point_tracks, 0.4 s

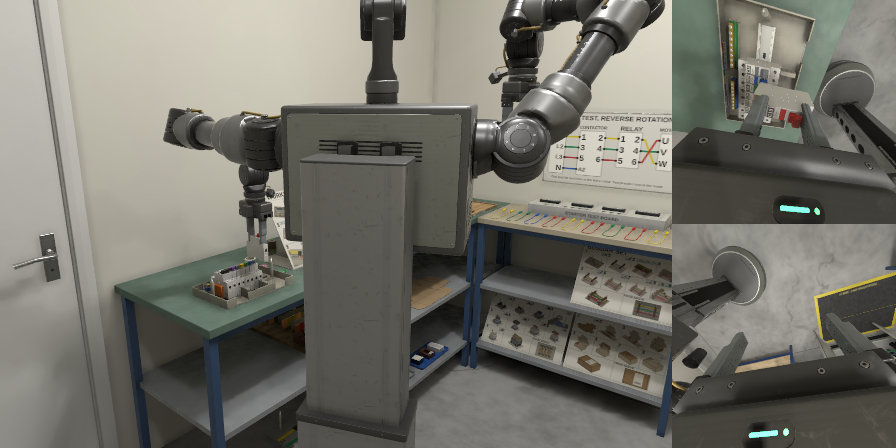R 454 -230 1273, 1 97 25, 70 -18 69, 110. L -251 46 1627, 1 97 24, 75 15 -64, 44. Base. Camera 635, -1 -97 -25
0: (520.9, 80.9, 1.243)
1: (504.7, 132.4, 1.228)
2: (528.4, 129.3, 1.318)
10: (254.2, 200.5, 1.597)
11: (262.8, 239.1, 1.606)
12: (249.7, 235.7, 1.647)
base: (0.000, 0.000, 0.000)

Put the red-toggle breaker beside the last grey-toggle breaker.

0: (521.1, 80.9, 1.242)
1: (504.8, 132.4, 1.228)
2: (528.6, 129.3, 1.317)
10: (252.7, 208.6, 1.667)
11: (259.8, 245.3, 1.680)
12: (249.0, 242.3, 1.714)
